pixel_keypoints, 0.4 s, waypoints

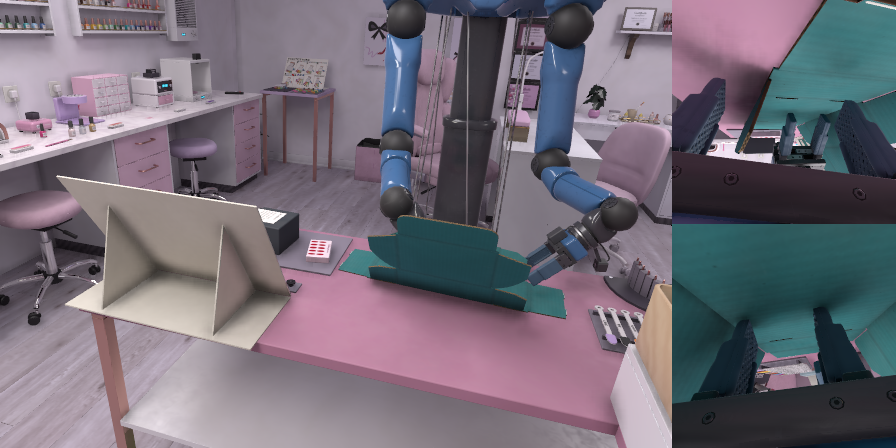R 274 127 1080, 61 79 8, 34 -35 87, 49. L 456 110 1099, -74 59 31, -22 23 -95, 94. Base. Camera 546, 4 -92 -39

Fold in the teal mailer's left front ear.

R586527506614599505618577510 L731537465689596465680570468 B500500500
